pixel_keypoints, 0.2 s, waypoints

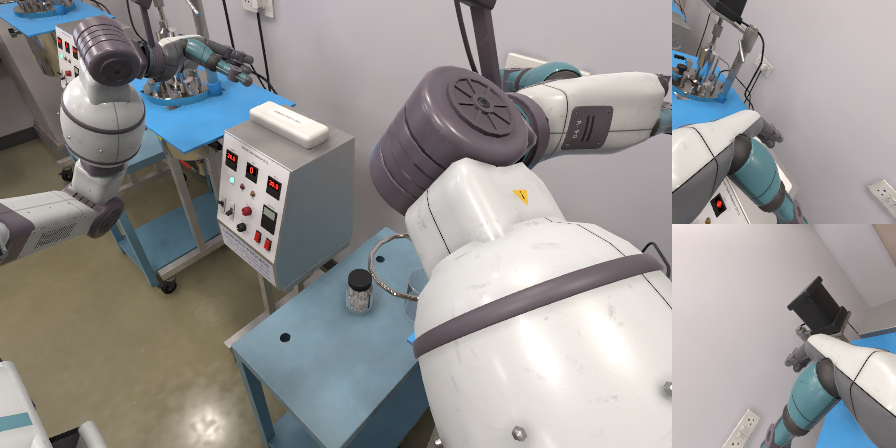R 256 -145 430, 32 -44 84, 95 20 -25, 119, tips 21 -14 152, 30 130 154, 6 130 155. L -188 -315 831, 91 23 34, 17 56 -81, 119, tips 21 13 152, 30 -130 154, 6 -130 154. Camera 1579, -1 -74 -67

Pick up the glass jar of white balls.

R760333520665288512799313527t500504501i500496501m500496500 L352243495412290496413263496
